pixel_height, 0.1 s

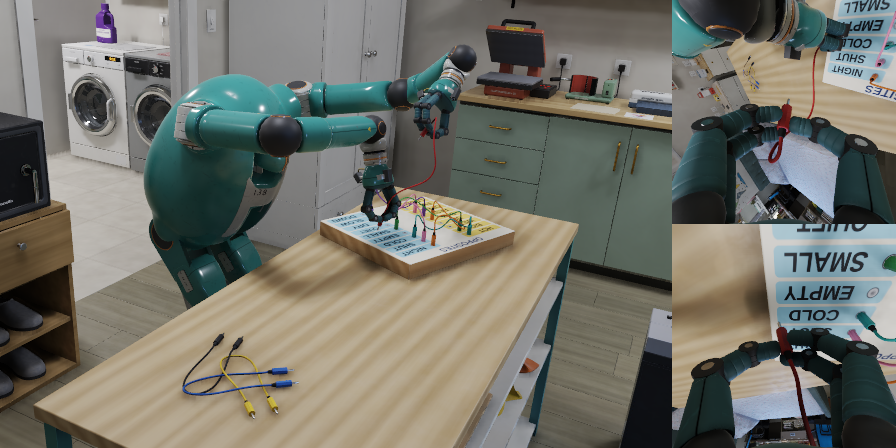R 152 597 1610, 18 96 -23, 74 2 67, 1, tips 0 -12 129, 12 11 131, -12 2 129. L 241 366 1633, -40 70 -59, 62 68 38, 3, tips 0 13 130, 12 -10 131, -12 -6 131. Base. Camera 705, 2 35 94, 100 -6 0

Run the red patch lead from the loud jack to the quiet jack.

R368208135503493497499t500504498i500492495m500500500 L439139316501502493497t500495498i500511492m500501500 B500500500
